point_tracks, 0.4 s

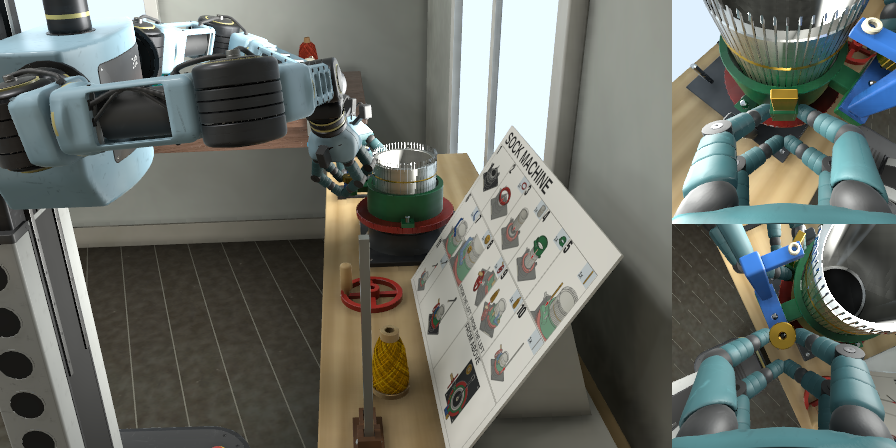R 18 -68 1154, 21 66 73, 91 14 -39, 19, tips 19 -19 130, 19 16 130, -19 5 125, -19 -6 126. L 70 -81 1275, 42 89 -19, -81 28 -51, 21, tips 19 18 130, 19 -19 131, -19 -7 126, -19 7 126. Base. Camera 1321, -4 -91 -42
0: (330.6, 131.8, 1.067)
1: (335.4, 182.5, 1.162)
2: (355.9, 185.1, 1.147)
3: (0.019, -0.019, 0.130)
4: (0.019, 0.016, 0.130)
5: (-0.019, 0.005, 0.125)
6: (-0.019, -0.006, 0.126)
10: (344.8, 127.5, 1.298)
11: (362.8, 183.7, 1.265)
12: (379.5, 178.5, 1.286)
13: (0.019, 0.018, 0.130)
14: (0.019, -0.019, 0.131)
15: (-0.019, -0.007, 0.126)
16: (-0.019, 0.007, 0.126)
base: (0.000, 0.000, 0.000)

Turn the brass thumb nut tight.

0: (306.3, 122.9, 1.114)
1: (337.3, 177.7, 1.178)
2: (339.7, 182.7, 1.156)
3: (0.019, -0.011, 0.127)
4: (0.019, 0.004, 0.126)
5: (-0.019, 0.000, 0.124)
6: (-0.019, -0.001, 0.124)
10: (344.5, 127.1, 1.298)
11: (366.0, 182.2, 1.269)
12: (375.9, 179.1, 1.281)
13: (0.019, -0.022, 0.102)
14: (0.019, 0.035, 0.080)
15: (-0.019, 0.033, 0.088)
16: (-0.019, -0.033, 0.088)
